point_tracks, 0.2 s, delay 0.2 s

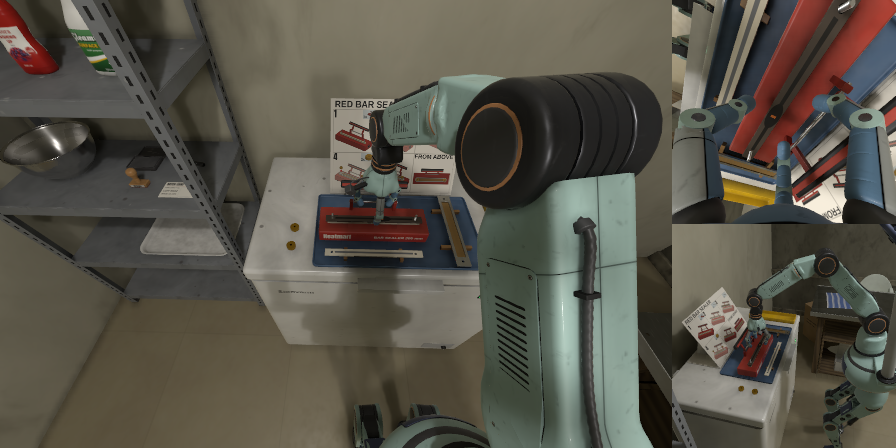R 111 -44 736, 0 61 80, 2 -79 61, 73, tips 0 -44 147, 39 22 147, -39 22 147. Base. Head 0 52. Camera 665, 0 -62 -79
0: (380.6, 175.0, 0.641)
1: (375.7, 220.3, 0.708)
2: (373.5, 195.0, 0.765)
3: (0.000, -0.044, 0.147)
4: (0.039, 0.022, 0.147)
5: (-0.039, 0.022, 0.147)
base: (0.000, 0.000, 0.000)
head: (0.000, 0.907)

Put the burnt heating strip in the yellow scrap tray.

0: (378.5, 184.4, 0.665)
1: (373.7, 224.1, 0.739)
2: (372.2, 205.1, 0.782)
3: (0.000, -0.035, 0.146)
4: (0.029, 0.017, 0.147)
5: (-0.030, 0.017, 0.147)
